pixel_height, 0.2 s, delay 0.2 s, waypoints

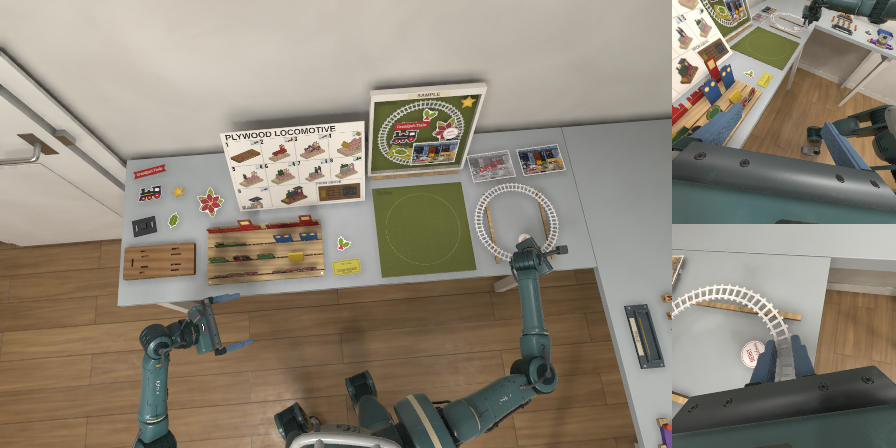R 629 1345 316, 56 78 28, 46 0 -89, 22. L -250 1142 98, 78 55 28, 33 1 -94, 110. Base. Camera 1398, -1 96 29, 100 1 0

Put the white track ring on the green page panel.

R511252071501499500494 L240318256
